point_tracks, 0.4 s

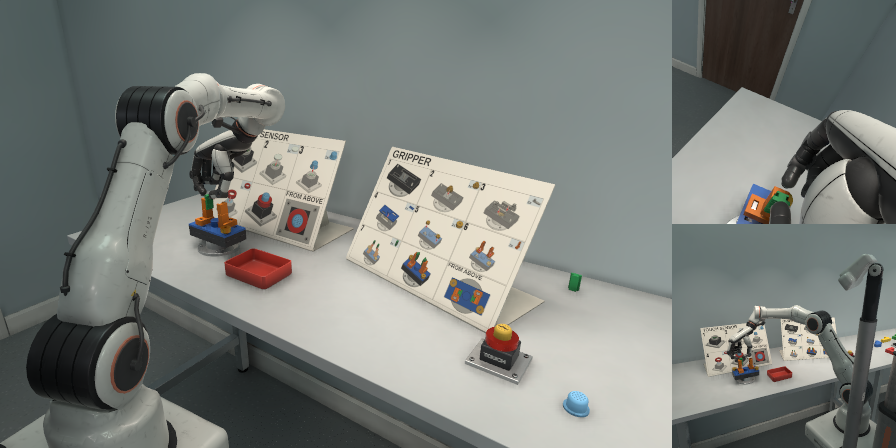R -332 -68 1219, -18 96 20, -76 -26 59, 7, tips 24 46 155, 25 87 157, 9 61 99, -14 57 86, -31 57 78. Base. Camera 521, -1 -93 -37
0: (213.0, 151.1, 1.195)
1: (210.4, 198.2, 1.211)
2: (204.1, 195.8, 1.227)
3: (0.024, 0.046, 0.155)
4: (0.025, 0.087, 0.157)
5: (0.009, 0.061, 0.099)
6: (-0.014, 0.057, 0.086)
7: (-0.031, 0.057, 0.078)
base: (0.000, 0.000, 0.000)

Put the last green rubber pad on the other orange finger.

0: (212.9, 146.1, 1.191)
1: (210.3, 193.5, 1.207)
2: (204.0, 191.1, 1.223)
5: (0.009, 0.061, 0.104)
6: (-0.014, 0.057, 0.091)
7: (-0.030, 0.056, 0.083)
